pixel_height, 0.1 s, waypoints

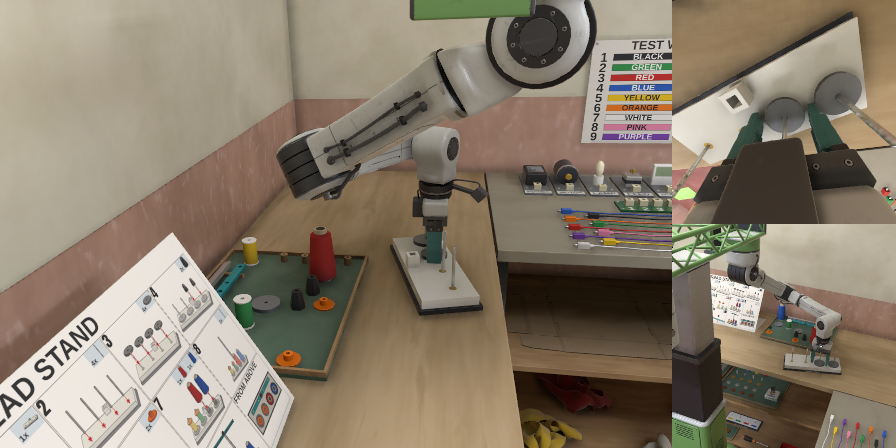R 186 503 1068, 0 100 0, 17 0 98, 66. Base. Camera 548, -2 38 93, 100 4 0

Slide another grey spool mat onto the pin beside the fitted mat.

R431240066500501500500 B500500500
